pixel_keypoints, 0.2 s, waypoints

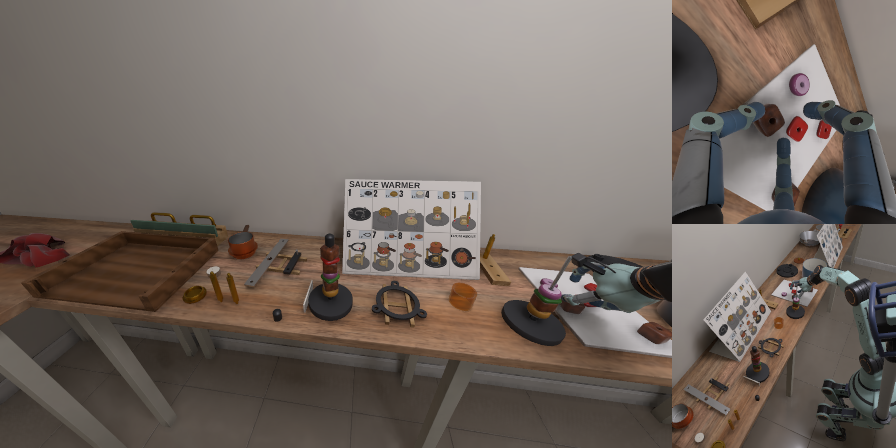R 603 170 554, 13 39 91, 93 -38 3, 50, tips 0 -33 146, 28 17 146, -29 16 146. Base. Camera 478, 0 -88 -47

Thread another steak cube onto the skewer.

R786594527725611523747596522t500501500i498499500m500500500 B500500500
